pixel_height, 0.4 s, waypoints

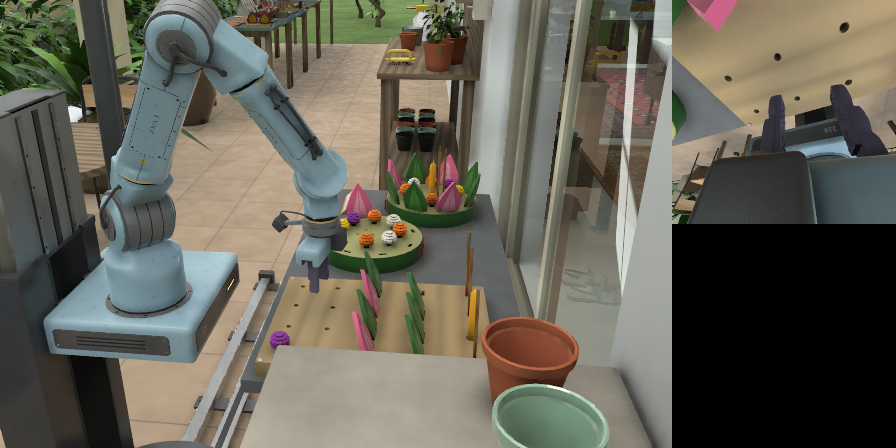R -29 557 1045, 1 100 1, -32 1 -95, 41. Base. Camera 629, 0 40 92, 100 1 0

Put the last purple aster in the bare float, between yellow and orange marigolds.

R283313058499508501500 B500500500
